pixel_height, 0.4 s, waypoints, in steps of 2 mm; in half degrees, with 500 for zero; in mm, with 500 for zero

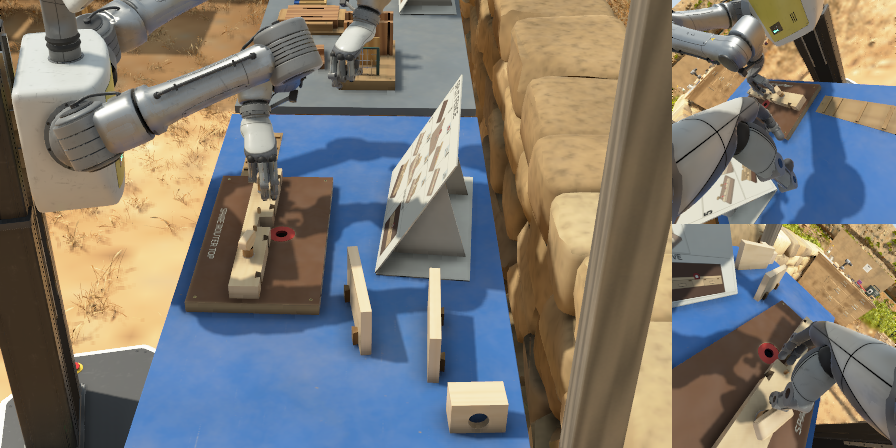R -158 1043 1774, 0 100 0, 12 0 -99, 53, tips 13 17 134, 26 86 135, 7 86 135, -11 44 71. L 12 950 2093, 0 100 0, 55 0 84, 19, tips 16 -25 122, 17 -76 124, 7 -47 80, -11 -44 71. Camera 1923, -1 54 84, 100 1 0

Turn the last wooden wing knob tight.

R252180440500498500499t500501500i500500500m500501500r500500500 L344083486t500500500i500500500m500500500r500500500
